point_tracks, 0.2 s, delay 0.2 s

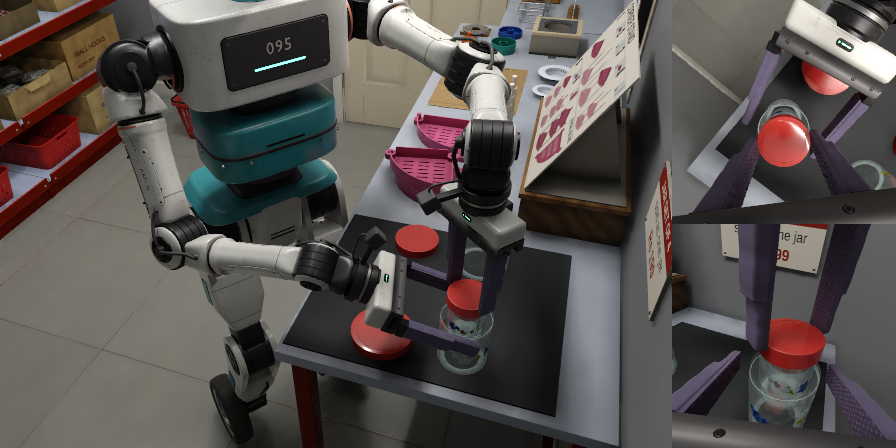R 212 151 960, 94 33 11, -13 62 -77, 112. L 206 101 920, 4 78 62, -48 -53 70, 67. Base. Camera 814, -4 -78 -62
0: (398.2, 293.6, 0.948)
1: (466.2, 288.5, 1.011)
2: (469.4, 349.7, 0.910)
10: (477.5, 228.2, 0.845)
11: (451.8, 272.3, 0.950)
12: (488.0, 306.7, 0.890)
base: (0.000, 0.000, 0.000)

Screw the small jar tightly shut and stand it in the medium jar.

0: (398.5, 313.1, 0.972)
1: (463.0, 308.1, 1.040)
2: (466.7, 369.7, 0.938)
10: (476.2, 237.0, 0.857)
11: (452.9, 282.0, 0.958)
12: (484.6, 312.3, 0.904)
